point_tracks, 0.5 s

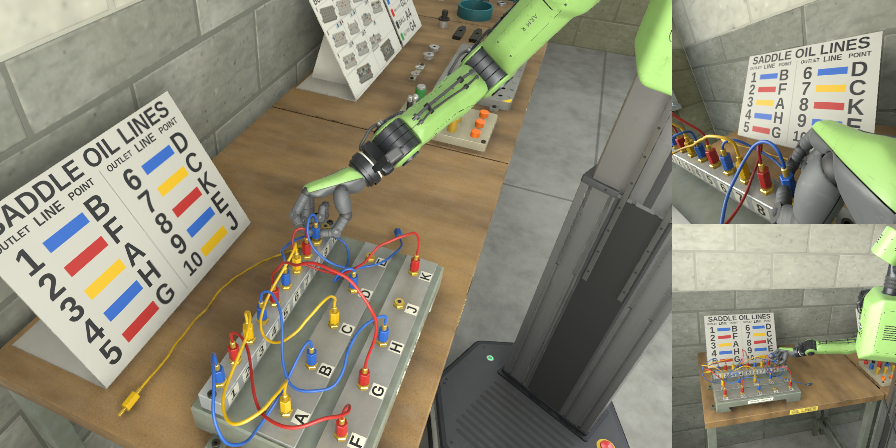R -37 26 890, -20 98 -3, -98 -20 3, 2, tips 18 35 105, 19 58 107, 6 45 63, -10 43 56. Base. Camera 706, 3 -76 -65
0: (327.8, 170.2, 0.893)
1: (319.7, 239.7, 0.889)
2: (307.4, 237.1, 0.890)
3: (0.018, 0.035, 0.105)
4: (0.019, 0.058, 0.107)
5: (0.006, 0.045, 0.063)
6: (-0.010, 0.043, 0.056)
base: (0.000, 0.000, 0.000)

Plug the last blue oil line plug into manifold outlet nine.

0: (328.5, 172.0, 0.894)
1: (320.4, 241.2, 0.898)
2: (309.1, 238.9, 0.899)
3: (0.019, 0.051, 0.097)
4: (0.023, 0.040, 0.093)
6: (-0.010, 0.042, 0.056)
